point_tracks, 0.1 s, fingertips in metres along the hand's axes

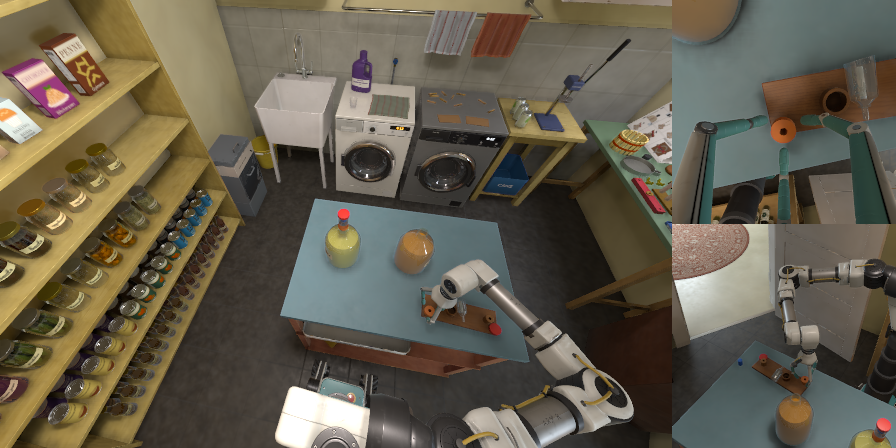R 377 344 1007, 1 58 81, 57 66 -48, 58, tips 0 -35 200, 30 18 199, -31 18 199. Base. Camera 1068, -1 -58 -81
0: (439.4, 299.0, 0.910)
1: (422.3, 301.2, 1.026)
2: (437.0, 317.3, 0.989)
3 thumb: (0.000, -0.035, 0.200)
4 index: (0.030, 0.018, 0.199)
5 middle: (-0.031, 0.018, 0.199)
base: (0.000, 0.000, 0.000)

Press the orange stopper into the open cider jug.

0: (439.3, 299.0, 0.910)
1: (422.2, 301.2, 1.027)
2: (436.9, 317.3, 0.989)
3 thumb: (0.000, -0.035, 0.199)
4 index: (0.030, 0.017, 0.199)
5 middle: (-0.030, 0.018, 0.199)
